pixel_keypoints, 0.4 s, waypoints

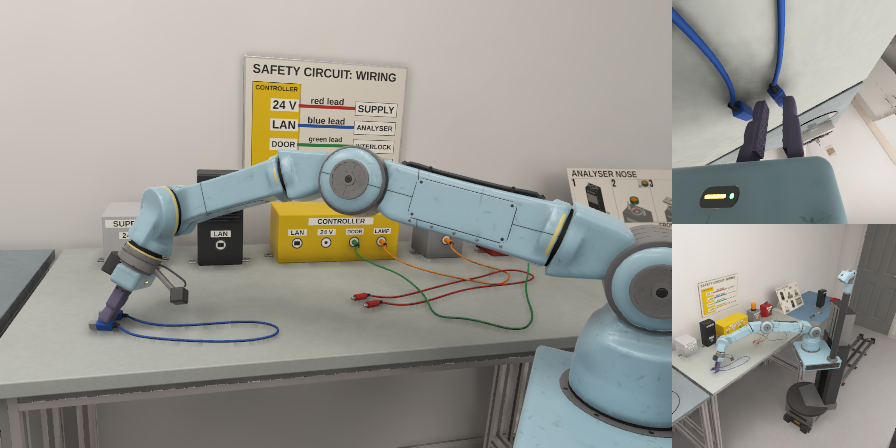R -373 147 859, -49 87 -7, 7 -5 -100, 18. Base. Camera 1230, 6 -97 -25

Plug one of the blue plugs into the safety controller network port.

R310540497275635492267638491 B500500500
